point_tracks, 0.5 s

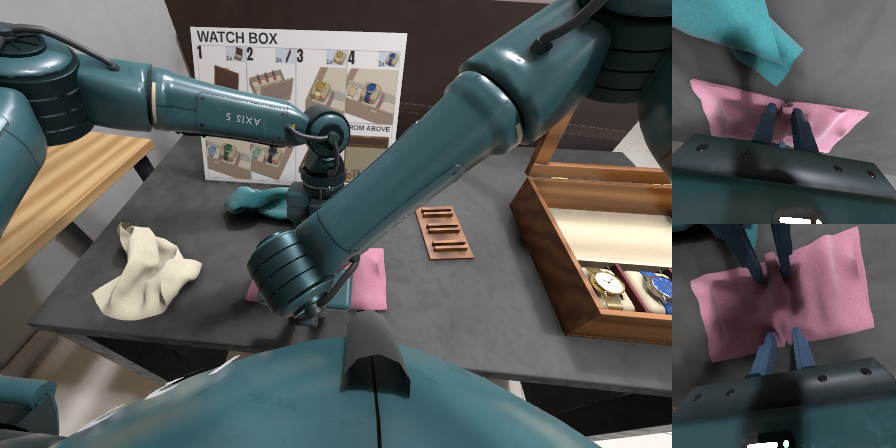R -33 113 449, 3 33 94, 100 7 -6, 23. L -23 46 508, -3 85 53, 100 7 -6, 23. Base. Head 6 49. Camera 428, 0 -66 -75
0: (303.8, 284.8, 0.336)
1: (300.6, 293.6, 0.451)
2: (327.6, 295.8, 0.448)
10: (322.6, 187.4, 0.445)
11: (334.4, 249.8, 0.507)
12: (310.5, 248.0, 0.510)
base: (0.000, 0.000, 0.000)
head: (0.100, 0.851)

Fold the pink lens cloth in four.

0: (303.8, 285.8, 0.339)
1: (304.0, 294.7, 0.453)
2: (324.0, 296.3, 0.451)
10: (322.4, 189.6, 0.447)
11: (331.2, 251.2, 0.509)
12: (313.4, 249.9, 0.511)
head: (0.101, 0.851)
